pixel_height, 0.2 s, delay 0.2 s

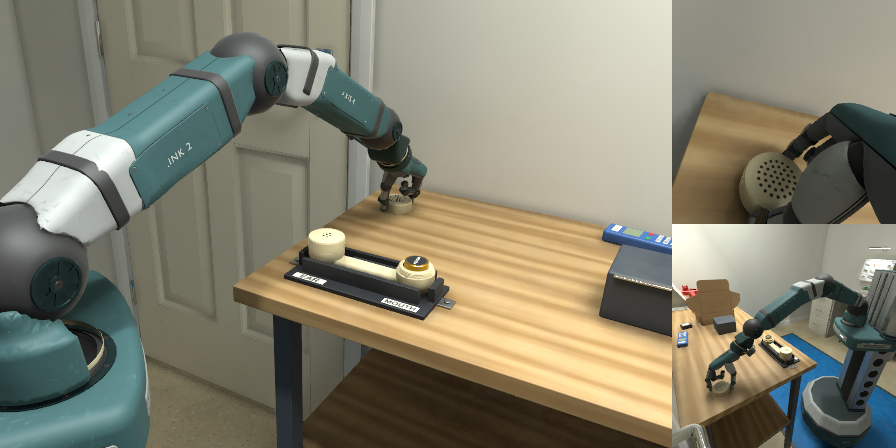R 130 462 1177, -16 95 29, 83 -3 56, 33, tips 15 15 124, 15 82 126, 7 43 67. Base. Camera 480, 0 40 92, 100 -1 0

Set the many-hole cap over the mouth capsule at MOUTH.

R401185070500504500485t501513498i501486499m500500497 B500500500
